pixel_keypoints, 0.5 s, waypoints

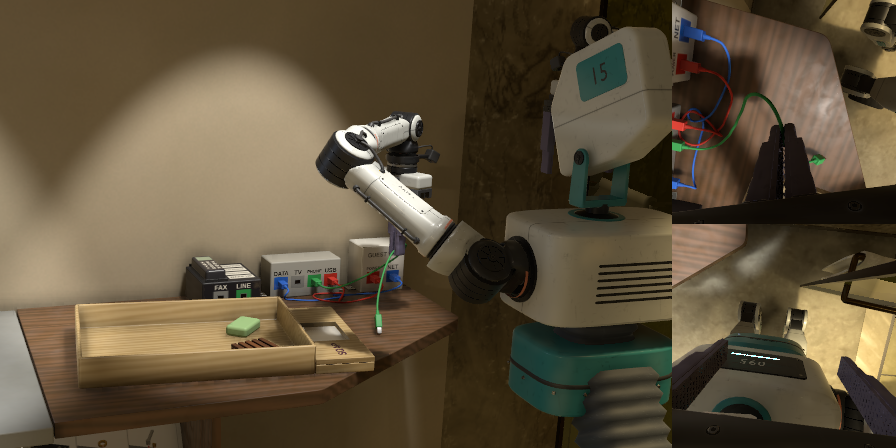R 473 -113 1889, -5 97 22, 94 -3 35, 128. L 129 53 2038, -5 98 21, 72 18 -67, 3. Base. Camera 642, 4 -97 -22

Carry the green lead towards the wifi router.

R745322500 L579494525581577524570572526 B500500500
